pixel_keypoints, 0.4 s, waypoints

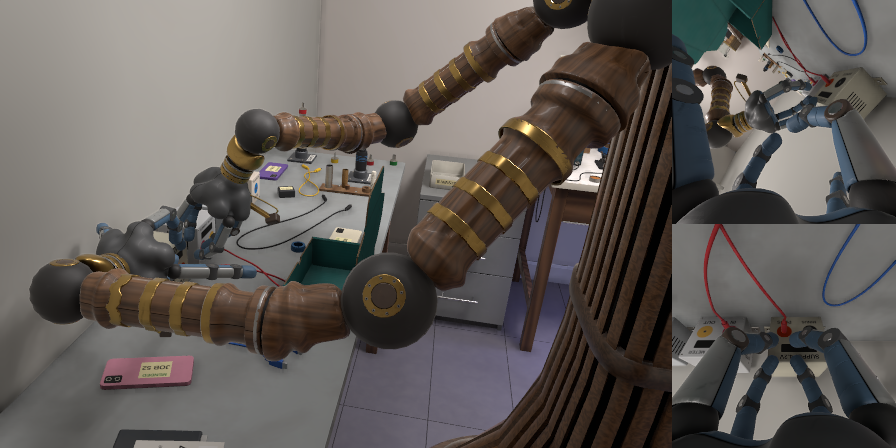R -286 40 1215, -50 75 44, -73 -10 -67, 34, tips 0 -24 179, 24 0 179, -2 29 181, -29 3 181. L -277 42 1027, 25 -16 96, -21 96 21, 17, tips 0 18 163, 144 0 159, 0 -18 163, -140 0 163. Base. Camera 1465, 5 -91 -42

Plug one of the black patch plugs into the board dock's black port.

R384449494370518493349515496t500500500i500500500m502495498r504498498 L302557500339551501342517500t500500500i501500499m500500500r494500494 B500500500
